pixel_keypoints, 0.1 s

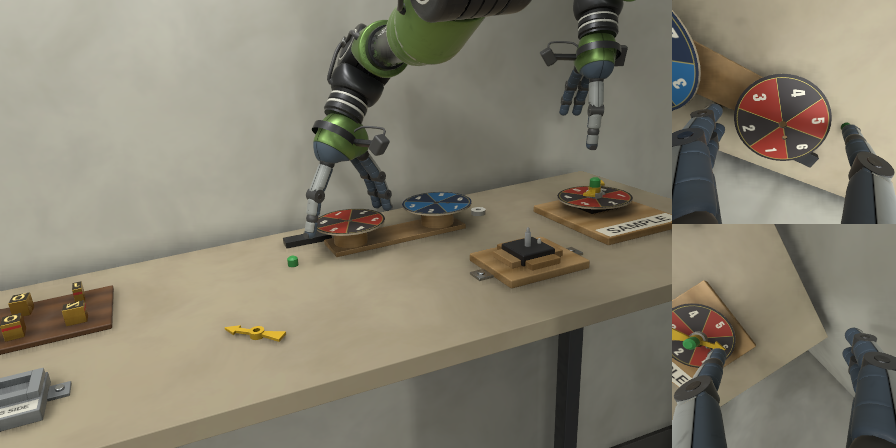R 424 -175 1016, 3 85 53, 10 -53 84, 126, tips 0 -75 146, 12 74 147, -12 74 147. L 18 -16 898, 10 93 34, -74 30 -60, 126, tips 0 75 145, 12 -74 147, -12 -74 147. Camera 352, -9 -93 -35

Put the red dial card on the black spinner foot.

R757245500 L504375503475512503545470502
